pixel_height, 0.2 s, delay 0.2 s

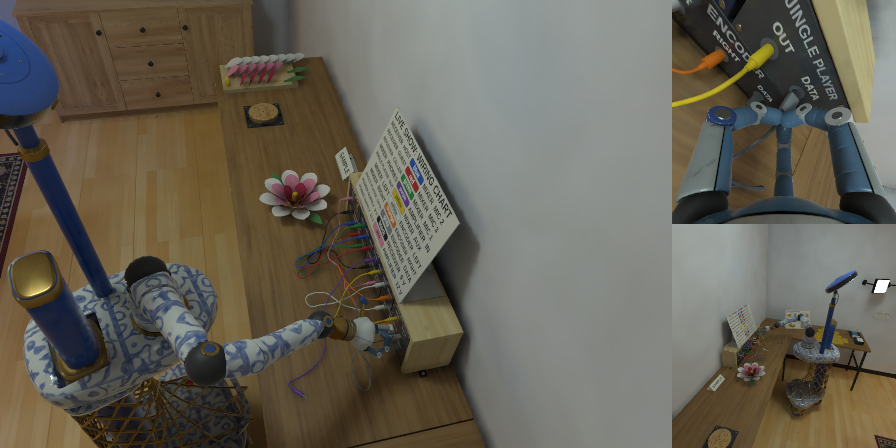R 226 1302 743, 82 55 17, 43 -39 -81, 0, tips 0 -10 133, 4 2 132, -8 5 134. Base. Camera 1430, 4 74 67, 100 -5 0

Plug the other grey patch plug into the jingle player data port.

R389336131498507509499t500511492i487493489m515491487 B500500500
